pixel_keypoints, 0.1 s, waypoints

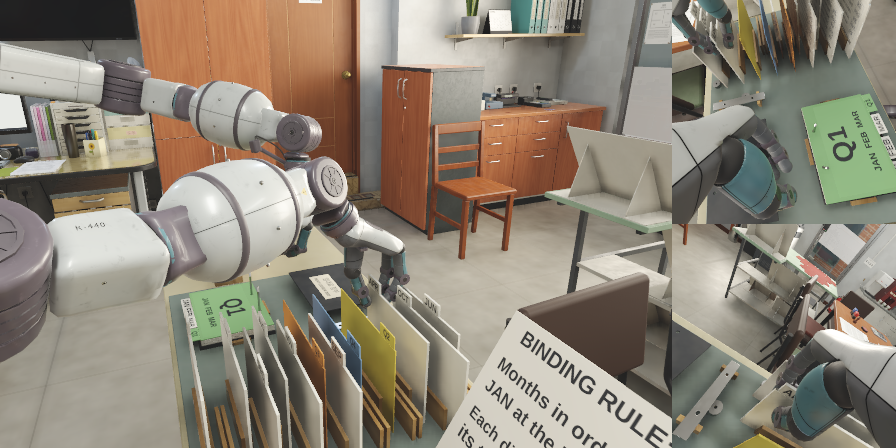R 69 130 880, 2 94 34, 93 -14 34, 10, tips 22 42 153, 33 72 155, 9 73 154. L -131 43 1110, -42 71 56, -50 -70 51, 18, tips 21 -39 153, 30 -77 154, 6 -77 155. Base. Camera 1351, -2 -94 -34

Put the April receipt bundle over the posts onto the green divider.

R537513499531607501542603498t500503500i500494500m500493500 L462469500439518500446535500t500501500i500500500m500499500 B499500500
